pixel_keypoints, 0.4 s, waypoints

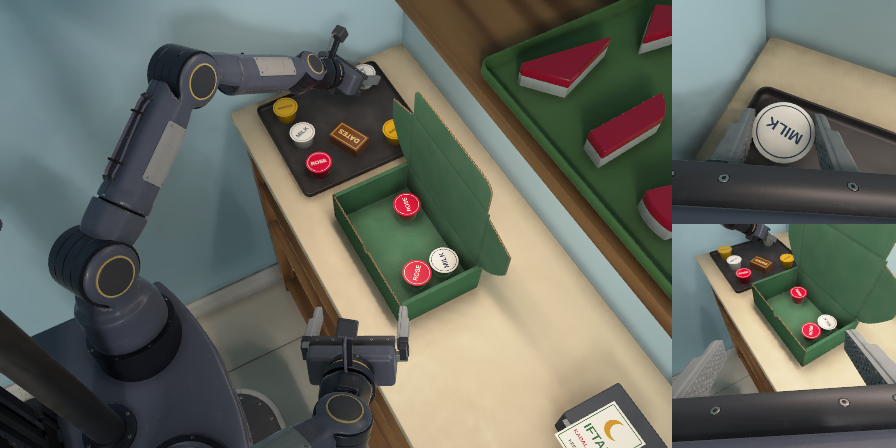R 34 131 984, 14 -47 87, 98 -3 -17, 110. L 65 -339 1566, 59 -17 79, 70 59 -40, 52. Base. Camera 1194, -6 -52 -85

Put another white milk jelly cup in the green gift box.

R513720500478637500569636500 L493248460537261463515239462 B500500500
